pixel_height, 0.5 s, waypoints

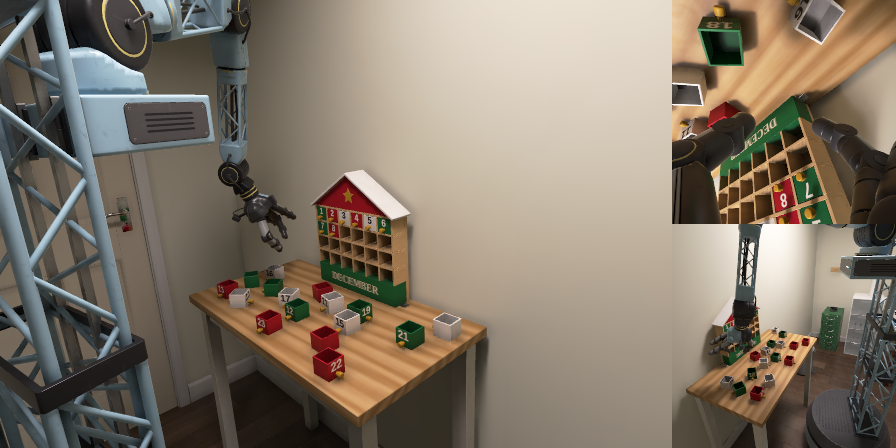R -218 388 1350, 42 89 15, 12 -22 97, 60, tips 0 -43 176, 30 123 158, 0 40 178, -30 125 157. Camera 562, -2 25 97, 100 7 0

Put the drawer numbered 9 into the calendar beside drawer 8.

R261247138508576528501t500500500i500502499m500500500
